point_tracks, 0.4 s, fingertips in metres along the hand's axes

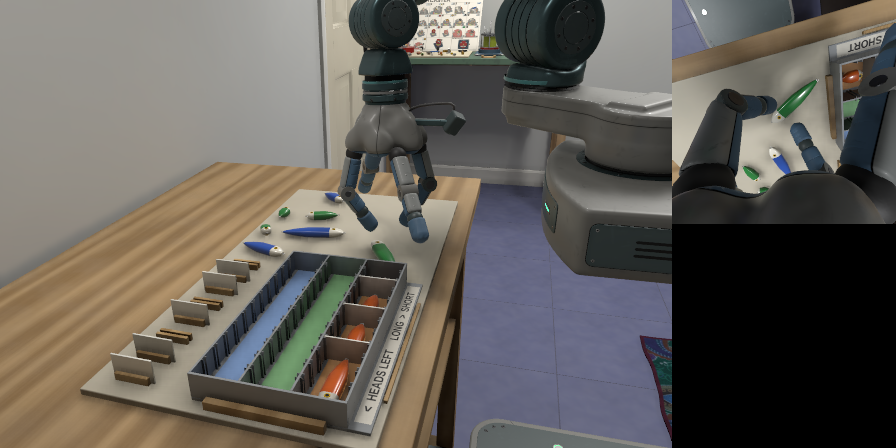R 74 -10 787, 5 95 31, -97 12 -19, 32, tips 0 -25 158, 124 0 138, 0 25 158, -124 0 138. Base. Camera 370, -4 -92 -39
0: (385.1, 130.5, 0.749)
1: (404.8, 213.6, 0.792)
2: (369.9, 217.9, 0.782)
3 thumb: (0.000, -0.025, 0.158)
4 index: (0.124, 0.000, 0.138)
5 middle: (0.000, 0.025, 0.158)
6 ring: (-0.124, 0.000, 0.138)
base: (0.000, 0.000, 0.000)

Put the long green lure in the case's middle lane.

0: (379.6, 152.4, 0.756)
1: (399.6, 234.1, 0.796)
2: (364.5, 238.5, 0.786)
3 thumb: (0.000, -0.026, 0.158)
5 middle: (0.000, 0.026, 0.158)
